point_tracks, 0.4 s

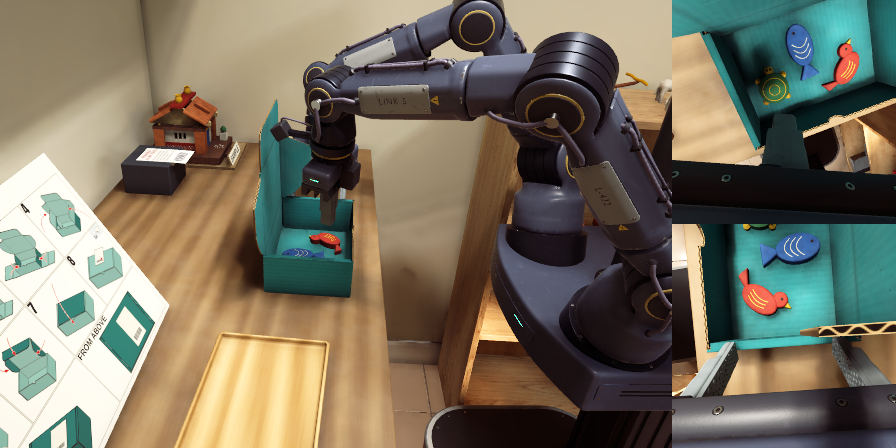R -38 -66 1093, -6 99 10, -100 -6 0, 92. L -13 -13 901, -5 78 62, 43 -55 72, 0. Base. Camera 1393, 5 -87 -49
0: (320.2, 132.0, 1.081)
1: (343.8, 192.7, 1.093)
2: (289.6, 189.2, 1.093)
10: (330.6, 154.7, 0.826)
11: (329.7, 212.4, 0.908)
12: (324.5, 218.7, 0.894)
base: (0.000, 0.000, 0.000)

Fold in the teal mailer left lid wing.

0: (319.8, 137.8, 1.085)
1: (343.7, 198.0, 1.098)
2: (289.6, 194.8, 1.099)
10: (307.8, 192.1, 0.707)
11: (304.9, 244.2, 0.802)
12: (301.4, 254.2, 0.788)
